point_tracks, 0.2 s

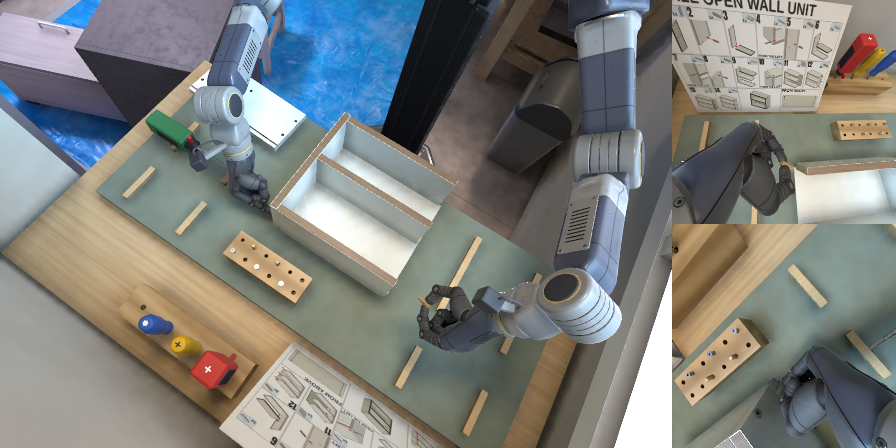R -142 -34 825, 68 64 34, -63 29 72, 0, tips 21 44 80, 17 48 125, 6 43 74, -10 40 67, -22 39 60. L 148 131 643, -41 -32 85, 34 -92 -18, 0, tips 18 -36 106, 19 -54 108, 6 -45 65, -10 -42 57, -22 -41 52. Base. Camera 840, 7 -35 -93
0: (224.8, 168.7, 0.784)
1: (271.0, 205.8, 0.818)
2: (266.3, 208.8, 0.833)
3: (0.021, 0.044, 0.080)
4: (0.017, 0.048, 0.125)
5: (0.006, 0.043, 0.074)
6: (-0.010, 0.040, 0.067)
7: (-0.022, 0.039, 0.060)
10: (475.5, 343.7, 0.541)
11: (425.8, 296.2, 0.641)
12: (421.2, 306.8, 0.645)
13: (0.018, -0.036, 0.106)
14: (0.019, -0.054, 0.108)
15: (0.006, -0.045, 0.065)
16: (-0.010, -0.042, 0.057)
17: (-0.022, -0.041, 0.052)
base: (0.000, 0.000, 0.000)

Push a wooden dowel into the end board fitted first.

0: (224.7, 168.8, 0.784)
1: (271.0, 205.9, 0.818)
2: (266.2, 208.9, 0.833)
3: (0.021, 0.044, 0.081)
4: (0.016, 0.048, 0.125)
7: (-0.023, 0.039, 0.060)
10: (485.9, 348.1, 0.556)
11: (431.6, 298.6, 0.649)
12: (427.7, 309.1, 0.654)
13: (0.018, -0.039, 0.104)
14: (0.020, -0.051, 0.106)
16: (-0.011, -0.043, 0.057)
17: (-0.021, -0.041, 0.052)
